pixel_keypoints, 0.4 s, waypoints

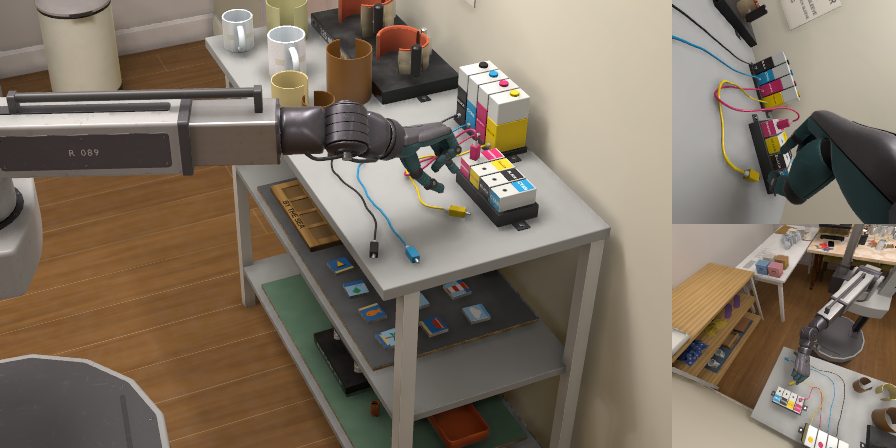R 180 -79 1843, 56 71 43, 55 -70 45, 13, tips 15 25 122, 15 70 123, 6 36 86, -8 32 78, -18 32 70. Base. Camera 1105, -1 -80 -59

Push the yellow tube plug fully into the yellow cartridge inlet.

R562364510602452501609430507t499500500i500500499m500500500r500500499l501500500 B500500500
